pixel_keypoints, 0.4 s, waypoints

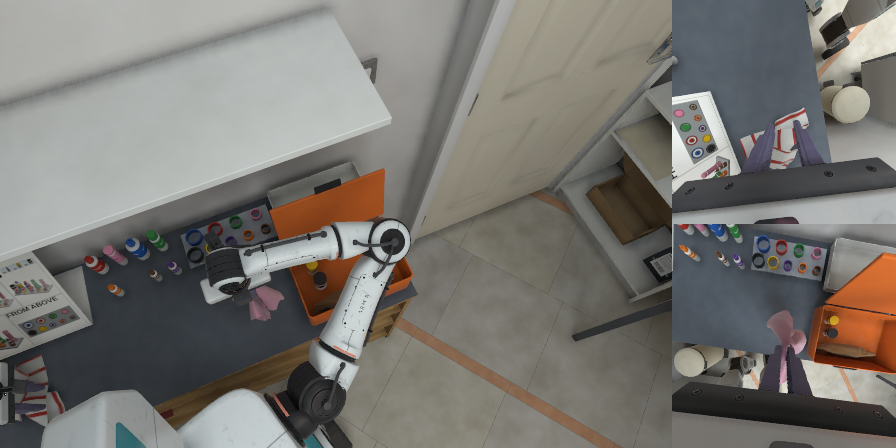R -201 160 1011, -3 32 95, 92 -36 15, 11. L -732 427 1083, 1 40 92, 30 87 -39, 35. Base. Camera 1281, -1 -40 -91

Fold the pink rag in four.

R403587500406605501417600500 L169754500 B500500500
